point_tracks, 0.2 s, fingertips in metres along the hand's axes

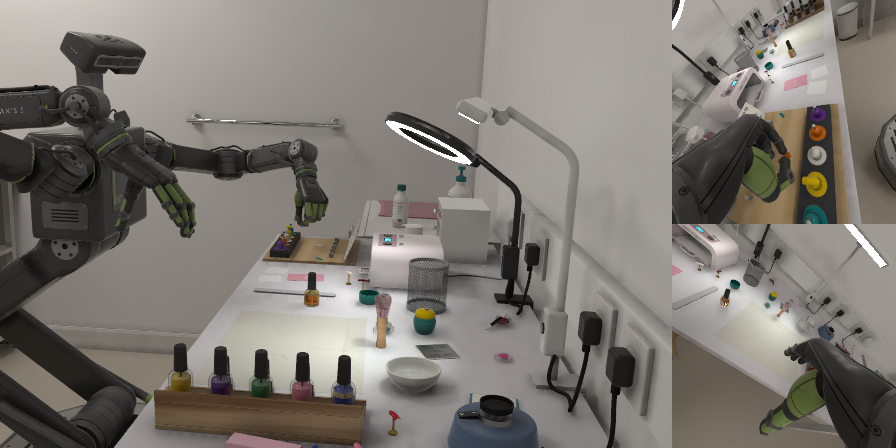R -304 4 1142, -3 98 21, 100 5 -8, 96, tips 15 -12 123, 21 106 124, 4 106 125, -13 107 122, -28 104 102. L -91 9 1832, -16 98 13, -44 -19 88, 0, tips 18 -36 107, 19 -54 108, 7 -43 70, -10 -41 63, -21 -40 56. Base. Camera 455, 3 -98 -21
0: (151.9, 153.9, 1.116)
1: (120.2, 223.7, 1.146)
2: (187.5, 227.2, 1.137)
3 thumb: (0.015, -0.012, 0.123)
4 index: (0.021, 0.106, 0.124)
5 middle: (0.004, 0.106, 0.125)
6 ring: (-0.013, 0.107, 0.122)
7 little: (-0.028, 0.104, 0.102)
10: (308.1, 182.5, 1.816)
11: (299.6, 225.8, 1.841)
12: (302.6, 227.2, 1.823)
13 thumb: (0.018, -0.036, 0.107)
14 index: (0.019, -0.054, 0.108)
15 middle: (0.007, -0.043, 0.070)
16 ring: (-0.010, -0.041, 0.063)
17 little: (-0.021, -0.040, 0.056)
base: (0.000, 0.000, 0.000)

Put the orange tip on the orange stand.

0: (152.1, 154.0, 1.116)
1: (120.3, 223.8, 1.146)
2: (187.7, 227.3, 1.137)
10: (304.5, 183.3, 1.804)
11: (295.9, 226.9, 1.828)
12: (298.8, 228.4, 1.810)
13 thumb: (0.018, -0.037, 0.105)
14 index: (0.019, -0.053, 0.107)
17 little: (-0.021, -0.039, 0.056)
